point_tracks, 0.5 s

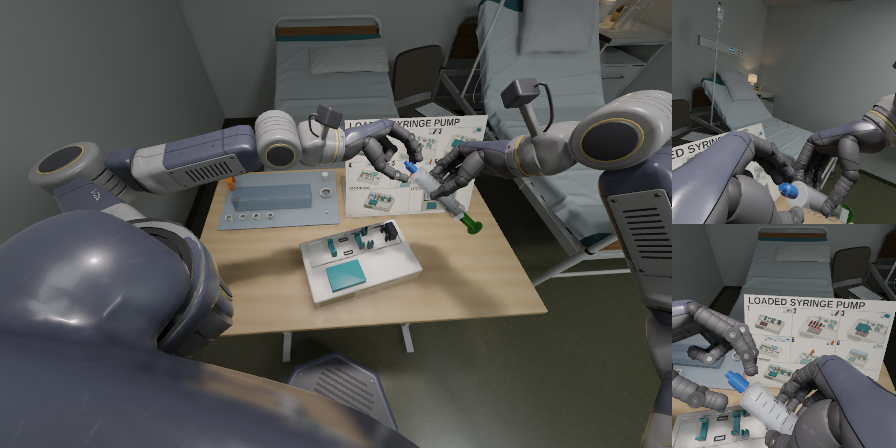R 191 -72 454, -56 54 63, 13 -69 71, 25, tips 15 25 124, 20 65 125, 4 65 125, -13 63 122, -28 62 109. L 134 -107 436, 77 56 30, -52 83 -22, 30, tips 15 -24 125, 24 -69 125, 7 -70 125, -10 -40 66, -21 -39 60. Base. Head 26 54. Camera 1495, 0 -58 -81
0: (494.8, 138.2, 0.379)
1: (435.5, 192.6, 0.438)
2: (431.7, 179.3, 0.470)
3: (0.015, 0.025, 0.124)
4: (0.020, 0.065, 0.125)
5: (0.004, 0.065, 0.125)
6: (-0.013, 0.063, 0.122)
7: (-0.028, 0.062, 0.109)
10: (359.1, 121.1, 0.401)
11: (400.8, 176.3, 0.431)
12: (413.0, 155.4, 0.442)
13: (0.015, -0.024, 0.125)
14: (0.024, -0.069, 0.125)
15: (0.007, -0.070, 0.125)
16: (-0.010, -0.040, 0.066)
17: (-0.021, -0.039, 0.060)
base: (0.000, 0.000, 0.000)
head: (0.458, 0.944)

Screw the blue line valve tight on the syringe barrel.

0: (495.0, 137.8, 0.379)
1: (435.0, 190.0, 0.443)
2: (432.4, 181.0, 0.465)
3: (0.015, 0.052, 0.115)
4: (0.020, 0.051, 0.121)
5: (0.005, 0.057, 0.122)
6: (-0.012, 0.060, 0.121)
10: (358.8, 120.7, 0.402)
11: (408.8, 170.3, 0.417)
12: (405.2, 159.9, 0.458)
13: (0.016, -0.024, 0.125)
14: (0.024, -0.068, 0.125)
16: (-0.010, -0.040, 0.067)
